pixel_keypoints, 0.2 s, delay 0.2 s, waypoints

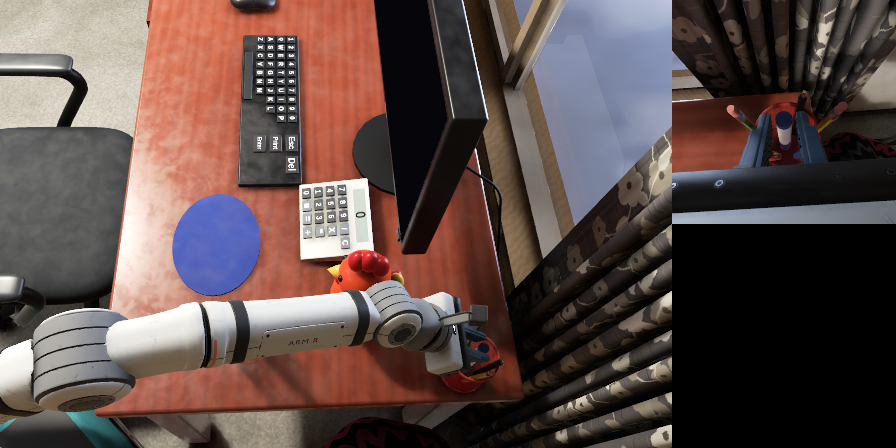R 226 195 893, 69 34 64, 4 87 -50, 23. Camera 1752, 6 -46 -89

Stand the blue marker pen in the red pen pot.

R576640442621647448626689446
